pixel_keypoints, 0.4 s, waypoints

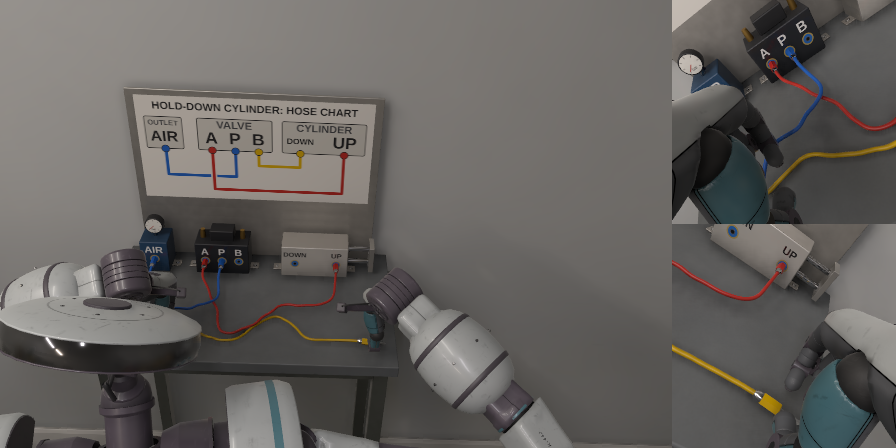R 82 253 1381, -5 83 56, 3 -56 83, 12, tips 24 35 133, 26 82 135, 8 54 93. L -376 217 1356, -4 83 55, 0 55 -83, 13, tips 24 -35 133, 26 -82 135, 9 -55 92. Camera 995, 5 -83 -55

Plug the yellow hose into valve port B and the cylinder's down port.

R532616515528681516528669512t500499500i500500500m500501499 L323582500328655498331636502t500500500i499499500m500500500
